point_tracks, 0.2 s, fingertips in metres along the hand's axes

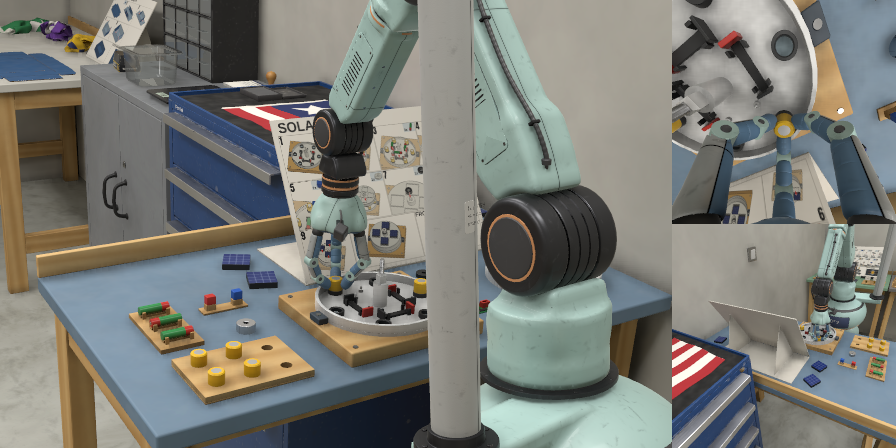R 0 91 1519, -4 94 34, -88 -19 43, 18, tips 0 -18 146, 15 9 146, -13 7 145. Base. Camera 655, 4 -94 -34
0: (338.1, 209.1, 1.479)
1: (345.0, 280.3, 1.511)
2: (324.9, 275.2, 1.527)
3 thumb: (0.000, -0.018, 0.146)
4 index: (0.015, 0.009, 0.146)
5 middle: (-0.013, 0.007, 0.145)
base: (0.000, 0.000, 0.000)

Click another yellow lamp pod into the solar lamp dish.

0: (338.0, 209.6, 1.479)
1: (341.2, 279.9, 1.514)
2: (328.6, 276.7, 1.525)
3 thumb: (0.000, -0.015, 0.145)
4 index: (0.011, 0.007, 0.144)
5 middle: (-0.010, 0.005, 0.145)
